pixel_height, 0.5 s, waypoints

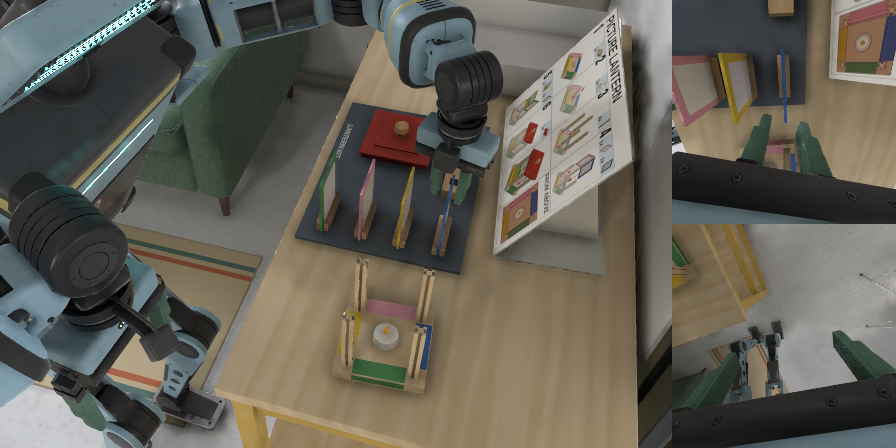R -215 613 340, 0 100 0, -39 0 -92, 110. L 178 738 723, 0 100 -1, 85 0 -53, 30. Base. Camera 904, 0 75 66, 100 0 0

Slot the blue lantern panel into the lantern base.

R129367292 L448190133500469500500 B500500500
